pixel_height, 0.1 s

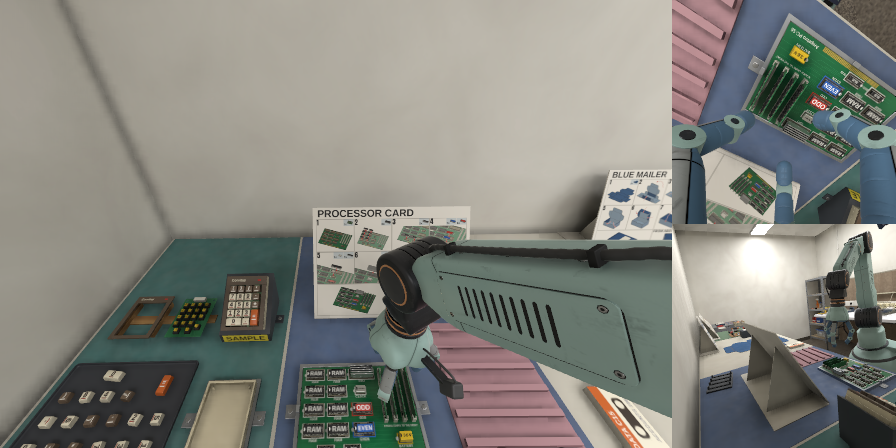R 104 466 227, 3 100 6, -100 3 -4, 64, tips 0 -40 147, 35 20 147, -35 20 147. Base. Camera 600, 0 56 83, 100 0 0

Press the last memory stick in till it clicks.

R387361148500500500501t500500501i500501500m500500500 B500500500
